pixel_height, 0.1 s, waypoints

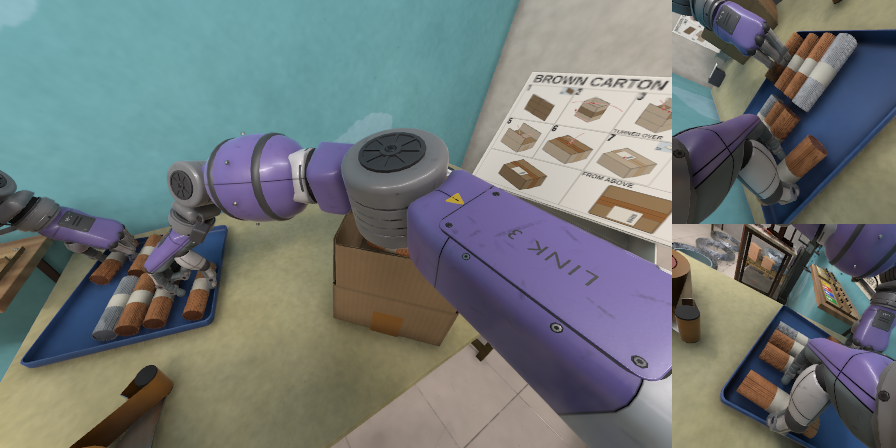R -278 362 274, 12 99 0, -97 12 -23, 29, tips 15 14 124, 15 72 125, 6 43 75, -10 40 66. L -495 368 360, -21 94 27, -97 -16 -19, 23, tips 15 -20 125, 15 -72 125, 6 -44 74, -10 -40 66. Base. Camera 392, 0 60 80, 100 0 0

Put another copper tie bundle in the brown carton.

R194289022500500501482t500506500i500493500m500500499r500500500 L117257023500500500497t500501500i500508500m500500500r500500500 B501500500
